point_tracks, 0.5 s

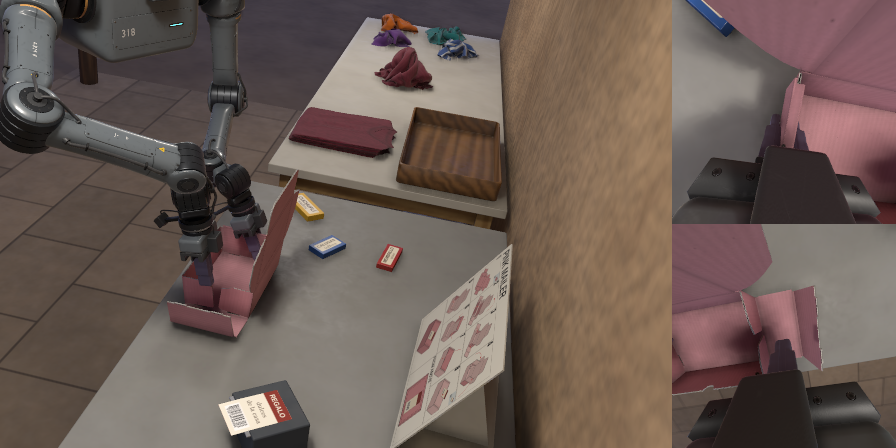R -280 119 1468, 6 88 48, -21 48 -85, 0. L -198 75 1762, 27 87 42, -21 48 -85, 13. Base. Camera 1013, 12 -85 -51
0: (196.6, 229.7, 1.411)
1: (206.8, 275.6, 1.477)
2: (203.3, 280.7, 1.460)
10: (243.5, 211.5, 1.712)
11: (256.4, 255.4, 1.748)
12: (260.4, 248.7, 1.777)
base: (0.000, 0.000, 0.000)

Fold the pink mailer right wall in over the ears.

0: (217.5, 233.6, 1.471)
1: (220.5, 271.9, 1.556)
2: (211.5, 285.6, 1.508)
10: (241.8, 214.4, 1.718)
11: (255.6, 257.6, 1.755)
12: (259.2, 251.7, 1.780)
